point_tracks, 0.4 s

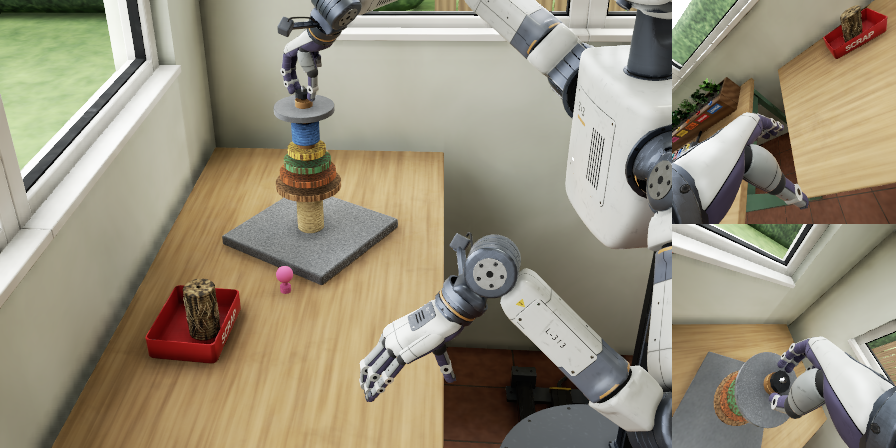R -67 -269 1648, 4 86 51, -60 -39 70, 40, tips 15 19 124, 24 74 125, 6 75 125, -10 40 63, -21 39 56. L 105 222 1176, 3 86 51, 99 -8 7, 96, tips 15 12 123, 21 -106 124, 4 -106 125, -13 -107 122, -28 -104 102. Base. Camera 958, -3 -86 -51
0: (298.1, 31.0, 1.587)
1: (310.4, 93.6, 1.627)
2: (293.2, 85.2, 1.669)
3: (0.015, 0.019, 0.124)
4: (0.024, 0.074, 0.125)
5: (0.006, 0.075, 0.125)
6: (-0.010, 0.040, 0.063)
7: (-0.021, 0.039, 0.056)
10: (409.6, 310.6, 1.114)
11: (448.2, 374.1, 1.180)
12: (368.2, 381.3, 1.172)
13: (0.015, 0.012, 0.123)
14: (0.021, -0.106, 0.124)
15: (0.004, -0.106, 0.125)
16: (-0.013, -0.107, 0.122)
17: (-0.028, -0.104, 0.102)
base: (0.000, 0.000, 0.000)

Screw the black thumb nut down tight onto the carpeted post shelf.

0: (298.0, 30.7, 1.588)
1: (316.7, 88.5, 1.649)
2: (286.6, 89.6, 1.650)
6: (-0.010, 0.040, 0.065)
7: (-0.021, 0.039, 0.059)
10: (409.7, 310.0, 1.115)
11: (448.3, 373.7, 1.180)
12: (368.3, 380.9, 1.172)
